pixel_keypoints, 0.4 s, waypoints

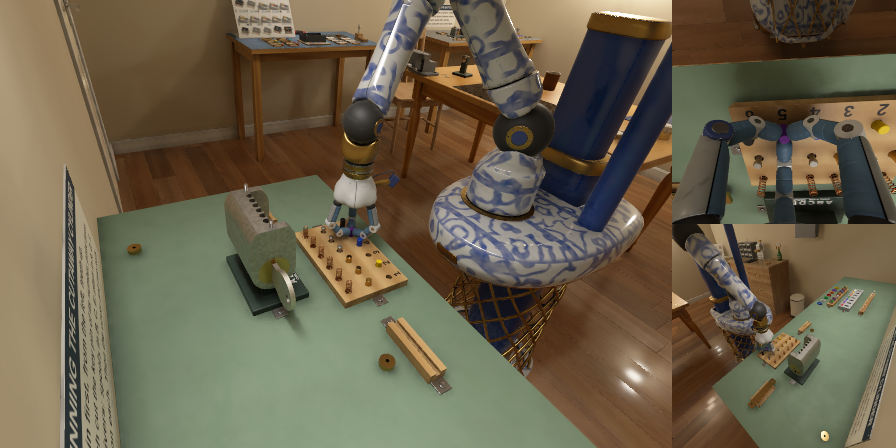R 32 21 830, -6 81 58, -7 58 -81, 7, tips 0 -11 132, 10 6 131, -9 6 132. Base. Camera 514, 7 -81 -58

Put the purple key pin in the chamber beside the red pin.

R519418467514489467514497473t500504498i494497497m506496496 B500500500
